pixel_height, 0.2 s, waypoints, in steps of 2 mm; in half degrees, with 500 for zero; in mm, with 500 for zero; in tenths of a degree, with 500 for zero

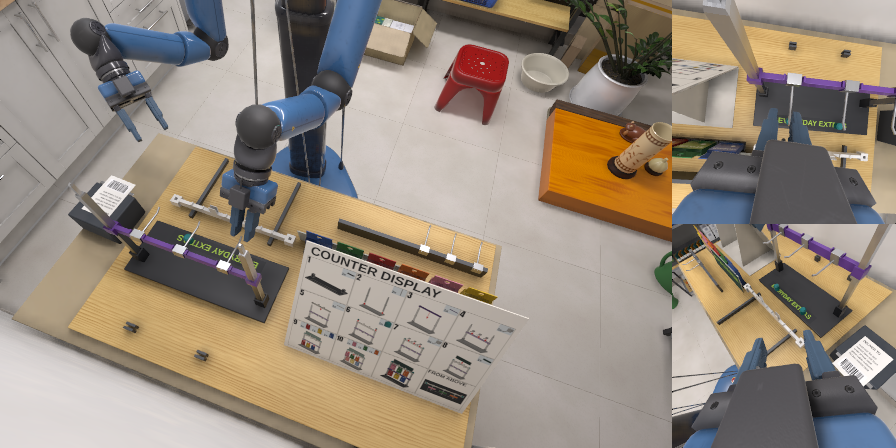R -398 685 612, 50 60 -63, -78 -1 -62, 54. L -153 685 352, -20 86 -47, -92 0 40, 20. Base. Camera 1763, 5 88 48, 100 -5 0

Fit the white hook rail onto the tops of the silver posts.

R167144529502488503478 L261220542494514506500 B500500500
